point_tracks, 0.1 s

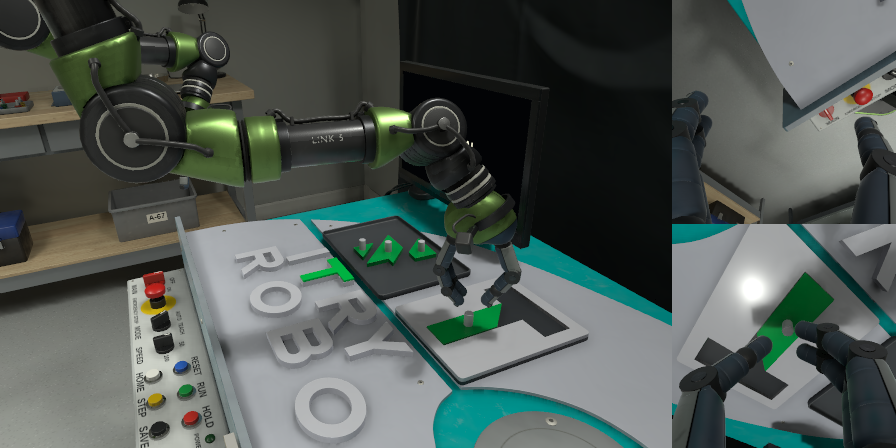R 192 97 696, 4 91 42, -92 -13 38, 21, tips 0 -19 145, 12 18 147, -12 18 147. L -277 -114 1049, 4 91 42, -32 41 -85, 126, tips 0 75 145, 12 -74 147, -12 -74 147. Camera 459, -5 -91 -42
0: (479.1, 214.3, 0.645)
1: (487.5, 295.3, 0.688)
2: (457.9, 290.0, 0.704)
3: (0.000, -0.019, 0.145)
4: (0.012, 0.018, 0.147)
5: (-0.012, 0.018, 0.147)
10: (194.3, 112.0, 0.998)
11: (183.4, 180.7, 0.986)
12: (221.5, 158.6, 1.111)
13: (0.000, 0.075, 0.145)
14: (0.012, -0.074, 0.147)
15: (-0.012, -0.074, 0.147)

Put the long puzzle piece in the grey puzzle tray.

0: (478.9, 230.0, 0.653)
1: (485.3, 308.8, 0.697)
2: (459.7, 303.9, 0.711)
3: (0.000, -0.017, 0.145)
4: (0.012, 0.015, 0.146)
5: (-0.012, 0.015, 0.146)
10: (194.5, 112.1, 0.998)
11: (183.6, 180.8, 0.986)
12: (221.6, 158.7, 1.111)
